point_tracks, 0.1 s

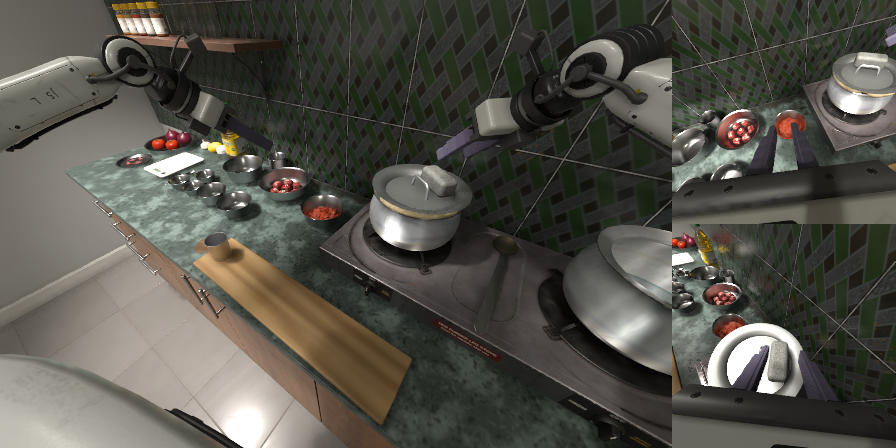R 260 -155 520, -15 9 98, 98 -14 16, 55. L -174 -194 570, 53 17 83, 71 46 -54, 27. Base. Head 23 40. Camera 548, 0 -76 -65
0: (501.4, 124.4, 0.401)
1: (439.6, 153.2, 0.513)
2: (470.4, 150.0, 0.526)
10: (213.7, 113.7, 0.470)
11: (267.0, 144.2, 0.557)
12: (256.4, 138.8, 0.582)
base: (0.000, 0.000, 0.000)
head: (0.404, 0.701)

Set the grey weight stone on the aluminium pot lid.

0: (539.7, 123.7, 0.352)
1: (454.0, 155.2, 0.464)
2: (507.2, 151.1, 0.478)
10: (213.8, 113.5, 0.469)
11: (267.2, 144.1, 0.556)
12: (256.6, 138.7, 0.581)
